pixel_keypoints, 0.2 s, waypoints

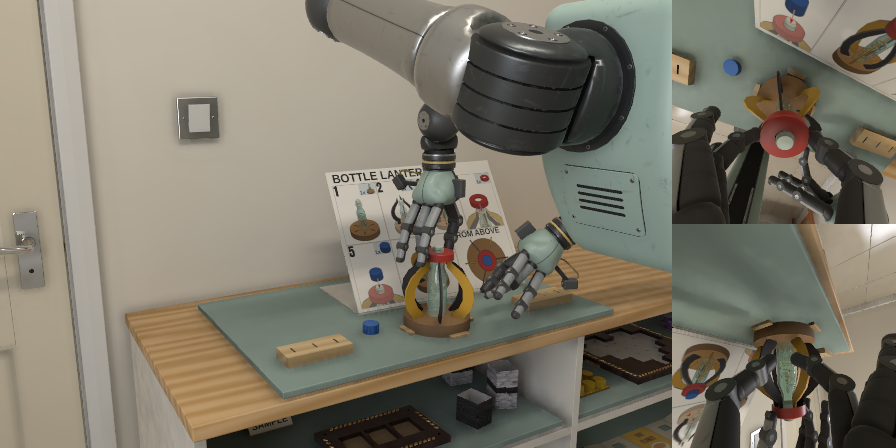R 287 120 1175, -75 64 17, -4 22 -98, 15, tips 0 -17 145, 23 102 129, 0 15 147, -23 101 131. L 186 45 1163, 2 98 22, 70 -16 69, 52, tips 0 36 145, 23 -78 145, 0 -33 146, -23 -78 145. Base. Camera 458, -1 -98 -22

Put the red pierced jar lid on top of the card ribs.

R705534500651590502655601498t500500500m500500500r500503497 L601443501608534497590543506t500475493i500499500m500537486r500500500 B500500500
